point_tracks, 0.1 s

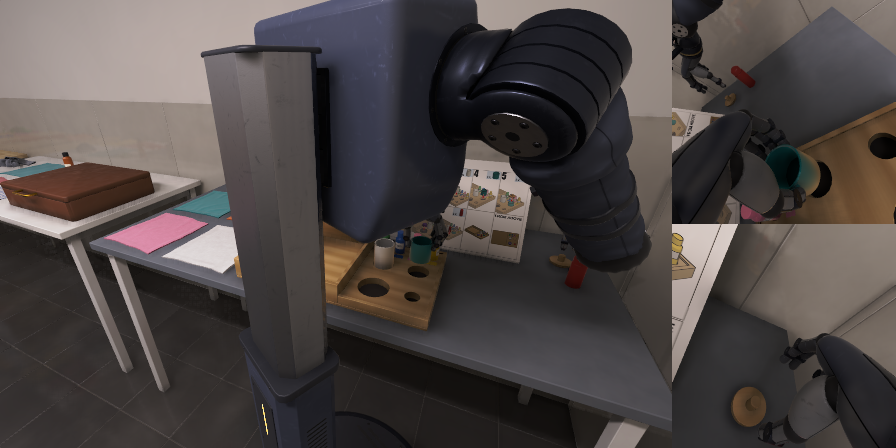R 666 38 911, 14 83 53, 71 -46 54, 77, tips 15 1 124, 24 92 126, 6 92 126, -10 41 65, -21 39 59. L 227 53 843, 1 90 43, -96 -11 26, 49, tips 16 -13 124, 21 -76 125, 4 -78 125, -13 -70 121, -28 -73 109. Base. Camera 534, -2 -90 -43
0: (579.7, 199.6, 0.846)
1: (563.0, 244.7, 0.885)
2: (573.6, 228.3, 0.936)
3: (0.015, 0.001, 0.124)
4: (0.024, 0.092, 0.126)
5: (0.006, 0.092, 0.126)
6: (-0.010, 0.041, 0.065)
7: (-0.021, 0.039, 0.059)
10: (426.2, 200.6, 0.791)
11: (407.8, 241.4, 0.852)
12: (434.6, 244.7, 0.834)
13: (0.016, -0.013, 0.124)
14: (0.021, -0.076, 0.125)
15: (0.004, -0.078, 0.125)
16: (-0.013, -0.070, 0.121)
17: (-0.028, -0.073, 0.109)
base: (0.000, 0.000, 0.000)

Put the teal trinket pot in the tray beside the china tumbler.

0: (579.7, 199.5, 0.847)
1: (563.0, 244.7, 0.885)
2: (573.6, 228.3, 0.936)
3: (0.015, 0.000, 0.124)
4: (0.024, 0.093, 0.125)
5: (0.006, 0.093, 0.126)
10: (425.3, 208.7, 0.801)
11: (410.0, 248.8, 0.860)
12: (430.9, 251.4, 0.846)
13: (0.017, -0.034, 0.121)
14: (0.020, -0.064, 0.123)
15: (0.005, -0.069, 0.123)
17: (-0.028, -0.072, 0.109)
